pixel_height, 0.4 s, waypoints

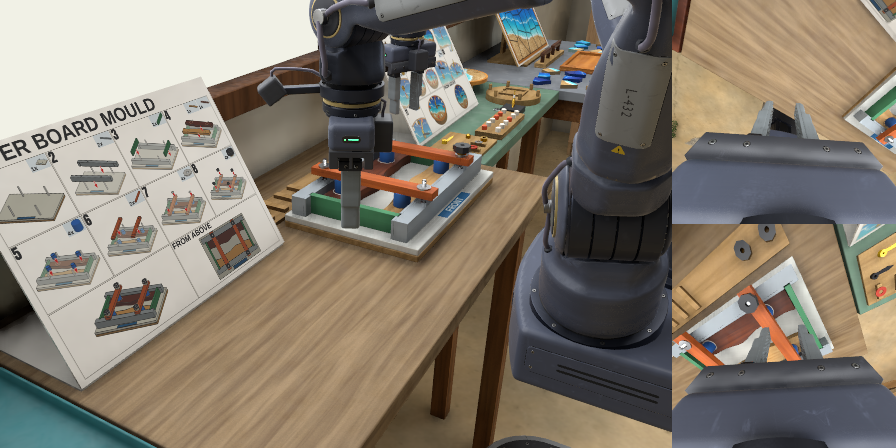R 136 360 1239, 1 100 0, 83 0 56, 40. L 17 323 677, 0 100 0, 2 0 100, 31. Base. Camera 515, 0 45 89, 100 0 0

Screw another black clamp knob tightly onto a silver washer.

R373096154500439500500 L349209192 B500500500
